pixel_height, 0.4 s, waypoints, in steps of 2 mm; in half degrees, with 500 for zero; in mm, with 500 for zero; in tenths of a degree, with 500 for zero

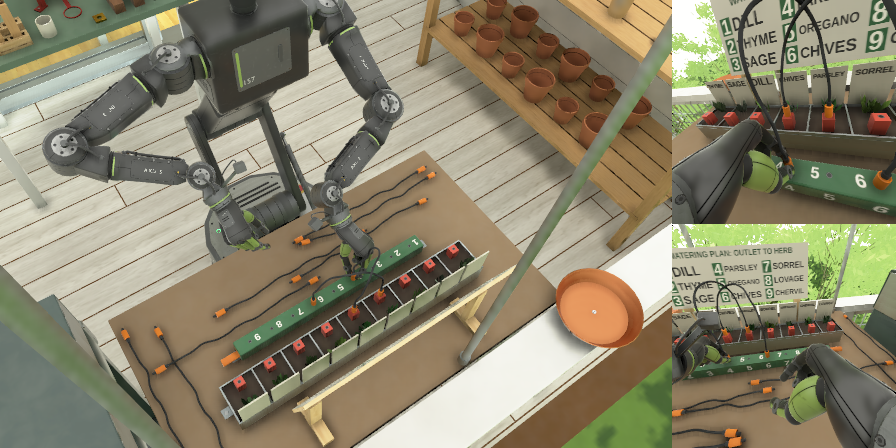R -144 1252 739, 61 79 9, 15 0 -99, 15, tips 15 26 125, 15 68 125, 7 43 74, -10 40 66, -21 40 59. L 80 1343 690, -8 90 -43, -91 11 41, 0, tips 16 -38 124, 16 -59 126, 6 -45 62, -10 -42 56, -22 -41 51. Base. Camera 2206, 2 85 53, 100 -3 0

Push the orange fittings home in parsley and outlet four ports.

R264237477500500500499t500500500i500501500m500500500r500500500l500500500 L352275423501500500500t505462478i509540476m500500500r500500500l500500500 B500500500
